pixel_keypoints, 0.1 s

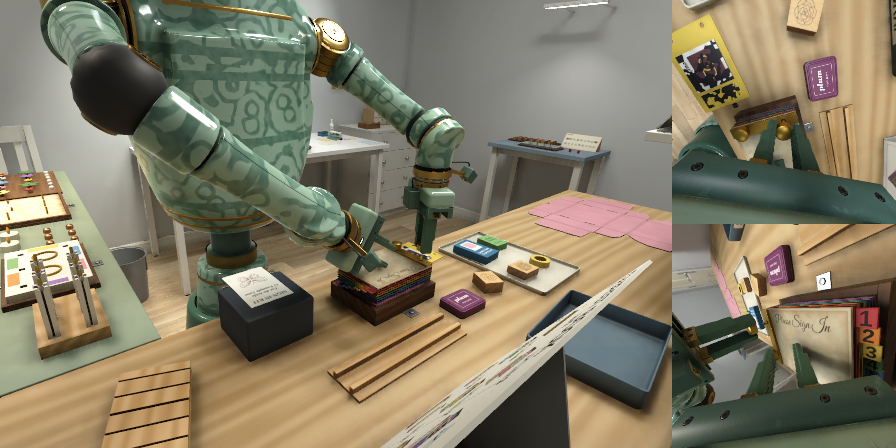R 93 58 729, 63 33 71, -45 89 -1, 25. L 170 39 742, -3 93 37, 16 37 -92, 21. Base. Camera 1212, 3 -93 -36

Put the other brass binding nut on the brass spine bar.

R509516501552528501541562501 L592448507587539520583533494 B500500500
